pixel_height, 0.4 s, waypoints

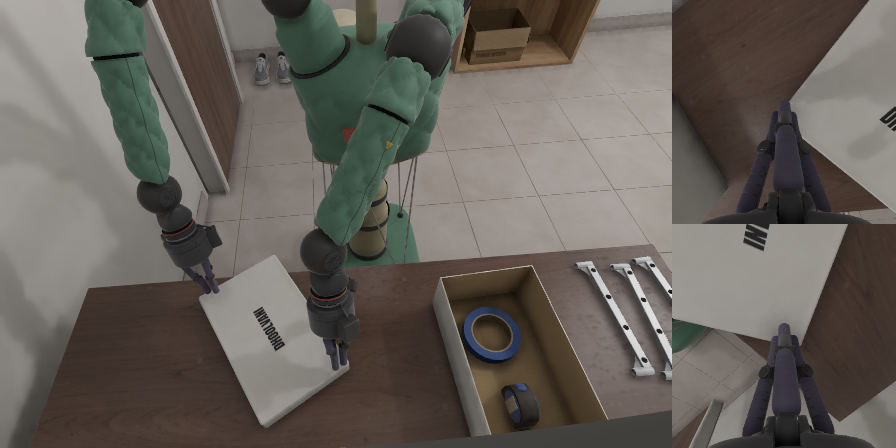R -321 747 405, 16 94 -30, -10 -29 -95, 10. L -43 746 239, 4 90 -43, -99 -1 -12, 7. Camera 818, -5 80 60, 100 6 0

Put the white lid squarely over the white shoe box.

R207312078504488490504 L325315078505478510507
